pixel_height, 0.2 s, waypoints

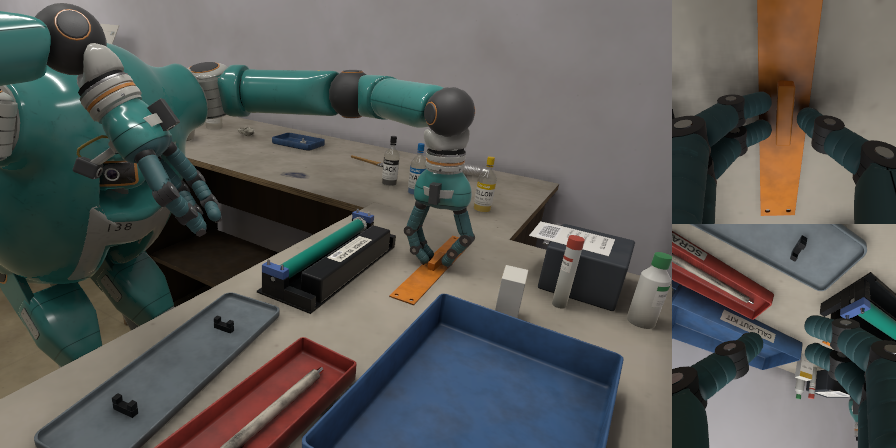R -148 227 535, 59 80 -14, -6 21 98, 30, tips 0 -24 145, 12 23 147, -12 23 147. L 187 358 737, 5 100 -2, 85 -5 -53, 18, tips 0 18 146, 12 -17 147, -12 -17 146. Camera 379, 2 39 92, 100 -5 0

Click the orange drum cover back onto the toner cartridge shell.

R198217153500500501501t500500500i500500500m500500500 L436256018500499500491t500495500i500505500m500504500
